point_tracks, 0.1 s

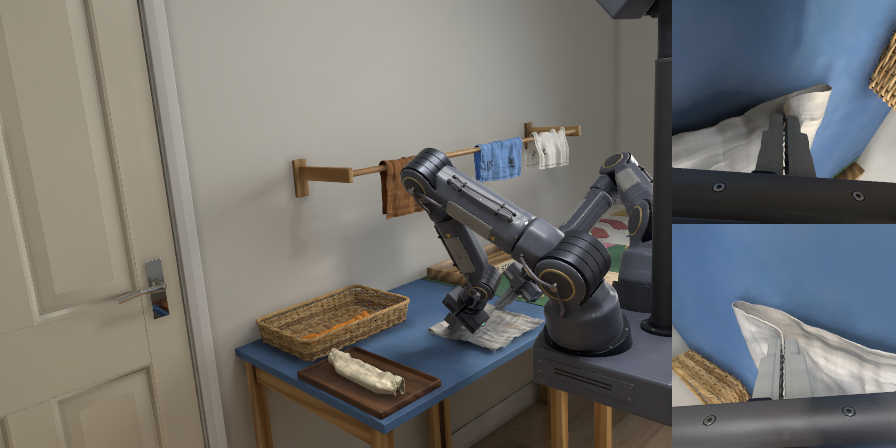R 474 231 1664, -55 71 45, 47 70 -53, 2. L 311 273 1527, -16 61 77, -62 -67 41, 2. Base. Camera 631, -9 -98 -20
0: (528.8, 275.5, 1.610)
1: (497.3, 300.4, 1.670)
2: (502.1, 306.3, 1.658)
10: (467.9, 303.5, 1.434)
11: (449.8, 323.4, 1.531)
12: (455.6, 329.5, 1.522)
base: (0.000, 0.000, 0.000)

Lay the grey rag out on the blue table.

0: (529.3, 275.7, 1.610)
1: (497.4, 300.0, 1.670)
2: (502.5, 306.5, 1.658)
10: (467.7, 303.5, 1.434)
11: (449.3, 323.1, 1.532)
12: (455.5, 329.7, 1.522)
